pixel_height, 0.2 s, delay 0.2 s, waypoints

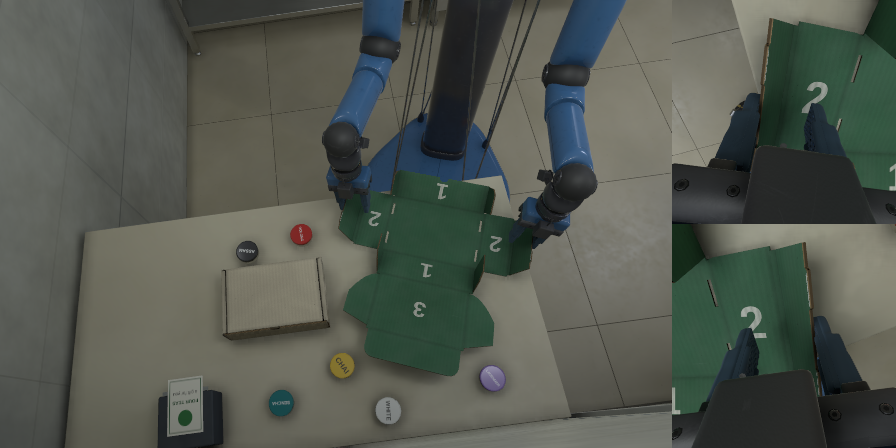R -26 1090 518, 10 97 -22, -96 15 22, 51. L 370 1091 417, -19 97 -14, -95 -14 27, 42. Base. Camera 1159, -6 92 39, 100 7 0

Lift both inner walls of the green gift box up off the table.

R357203072499500499489 L520236072498501502499 B501500500
